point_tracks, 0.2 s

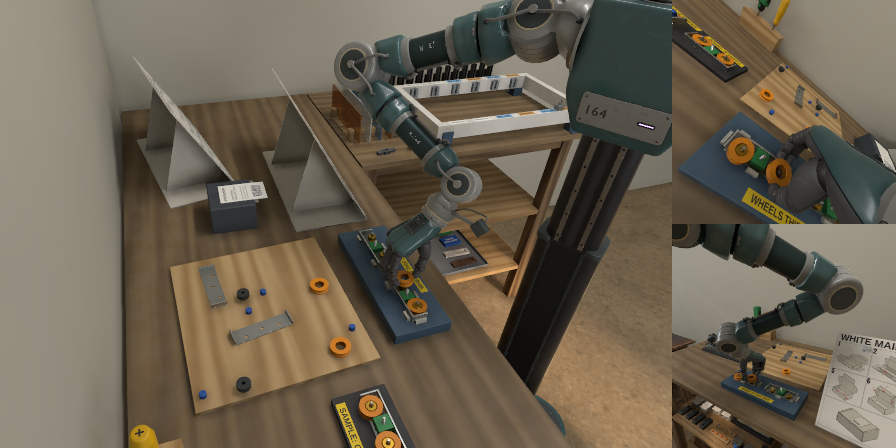R 143 108 1016, -4 79 61, -94 19 -30, 33, tips 15 22 124, 24 70 126, 6 70 125, -10 42 56, -22 42 51. Base. Camera 754, 4 -80 -60
0: (411.2, 229.4, 0.943)
1: (414.8, 271.8, 1.024)
2: (392.2, 277.4, 1.008)
3: (0.015, 0.022, 0.124)
4: (0.024, 0.070, 0.126)
5: (0.006, 0.070, 0.125)
6: (-0.010, 0.042, 0.056)
7: (-0.022, 0.042, 0.051)
base: (0.000, 0.000, 0.000)

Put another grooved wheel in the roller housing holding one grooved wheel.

0: (410.2, 231.3, 0.946)
1: (410.7, 274.2, 1.024)
2: (394.5, 278.2, 1.013)
3: (0.015, 0.035, 0.121)
4: (0.023, 0.063, 0.124)
5: (0.006, 0.066, 0.124)
6: (-0.010, 0.043, 0.056)
7: (-0.021, 0.042, 0.051)
